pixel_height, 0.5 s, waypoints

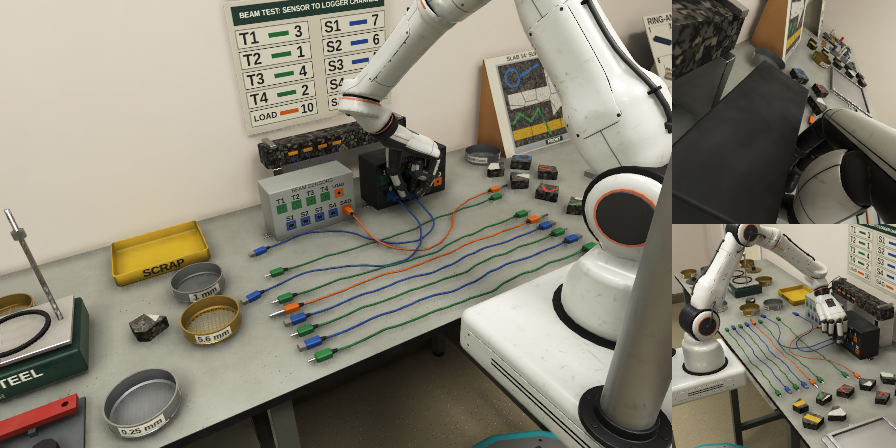R 142 492 1021, -2 100 3, 92 0 39, 9, tips 21 51 176, 33 80 178, 8 81 177, -15 61 80, -31 59 72. Base. Camera 539, -4 49 87, 100 9 0

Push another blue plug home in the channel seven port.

R408189047500500500491t504528489i498486495m500488494r500501500l501500500 B500500500
